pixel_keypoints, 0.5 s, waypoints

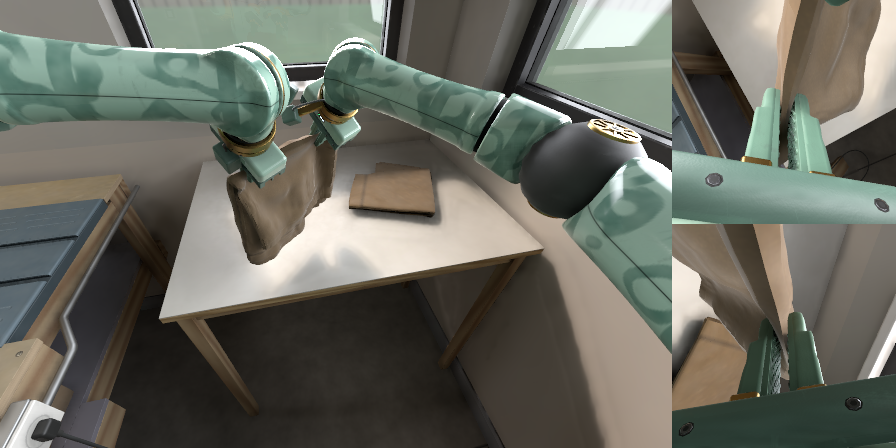R -40 -185 582, -31 12 94, -58 -81 -9, 8. L -150 -91 475, -27 22 94, 64 77 1, 8. Base. Head 0 42. Camera 555, 0 -74 -67

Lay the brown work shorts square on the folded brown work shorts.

R500325532477372514470360509 L432369490424432481414417475 B500500500
